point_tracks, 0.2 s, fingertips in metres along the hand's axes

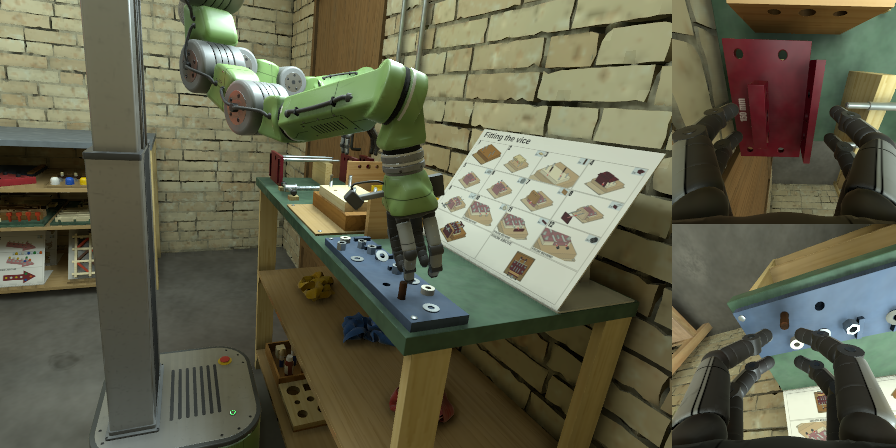R 123 64 621, 18 93 31, -10 -30 95, 24, tips 18 -20 147, 18 20 147, -18 20 147, -18 -20 147. L 90 -277 1541, -8 95 29, -93 3 -37, 102, tips 18 59 147, 18 -59 147, -18 -59 147, -18 58 146. Base. Camera 1153, 8 -95 -29
0: (405.8, 189.3, 0.584)
1: (419.9, 270.5, 0.600)
2: (411.5, 259.2, 0.642)
3 thumb: (0.018, -0.020, 0.147)
4 index: (0.018, 0.020, 0.147)
5 middle: (-0.018, 0.020, 0.147)
6 ring: (-0.018, -0.020, 0.147)
10: (361.7, 117.4, 1.507)
11: (343.8, 149.4, 1.519)
12: (373.0, 150.5, 1.564)
13 thumb: (0.018, 0.059, 0.147)
14 index: (0.018, -0.059, 0.147)
15 middle: (-0.018, -0.059, 0.147)
16 ring: (-0.018, 0.058, 0.146)
base: (0.000, 0.000, 0.000)

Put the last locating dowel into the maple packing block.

0: (405.2, 189.2, 0.585)
1: (419.4, 270.4, 0.601)
2: (410.8, 258.9, 0.643)
10: (361.7, 117.4, 1.507)
11: (343.8, 149.4, 1.519)
12: (373.0, 150.4, 1.564)
14 index: (0.018, -0.059, 0.146)
15 middle: (-0.018, -0.059, 0.146)
16 ring: (-0.018, 0.059, 0.146)
